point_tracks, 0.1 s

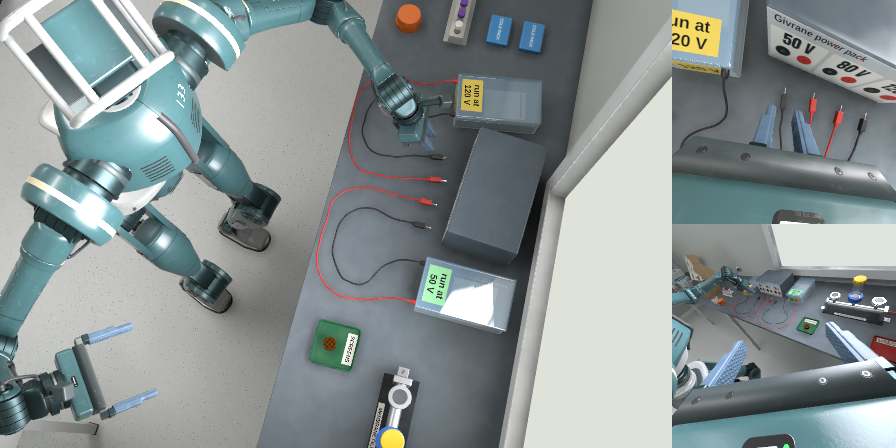R -339 234 1156, 83 -26 50, 42 88 -23, 110. L 218 -196 1581, 46 37 81, -19 93 -32, 24. Base. Camera 2374, -2 -31 -95
0: (64.2, 386.9, 1.096)
1: (123.1, 325.3, 1.171)
2: (149.9, 395.8, 1.141)
10: (409.5, 113.0, 1.484)
11: (427.1, 147.2, 1.574)
12: (429.9, 130.5, 1.588)
base: (0.000, 0.000, 0.000)

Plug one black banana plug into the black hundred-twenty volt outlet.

0: (64.2, 387.0, 1.096)
1: (123.2, 325.3, 1.171)
2: (149.9, 395.8, 1.141)
10: (408.8, 111.5, 1.492)
11: (426.7, 143.6, 1.585)
12: (428.1, 126.8, 1.599)
